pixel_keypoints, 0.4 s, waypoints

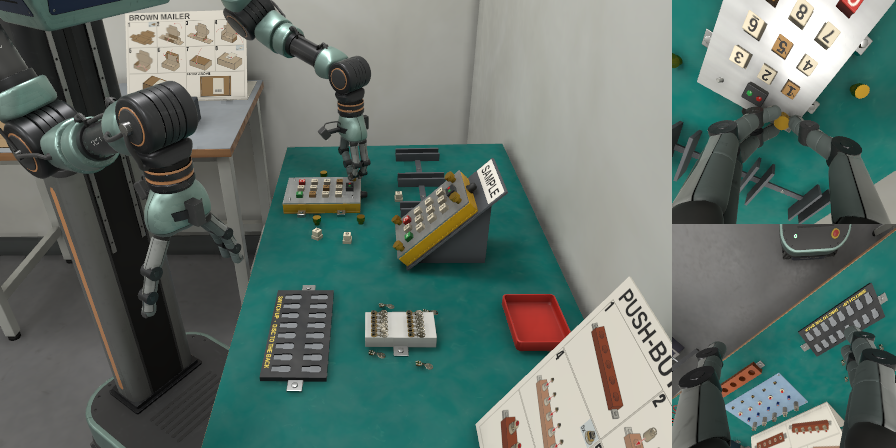R -198 73 791, 4 84 54, 61 -45 66, 126, tips 0 -75 146, 12 74 147, -12 74 147. L 40 -125 1362, 4 84 53, -46 -46 76, 8, tips 0 13 145, 12 -11 146, -12 -12 147. Base. Camera 679, -4 -84 -54

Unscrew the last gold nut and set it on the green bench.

R340465500314620500395539500 L514351498511421492520422505t500493496i500505498m500506497 B500500500
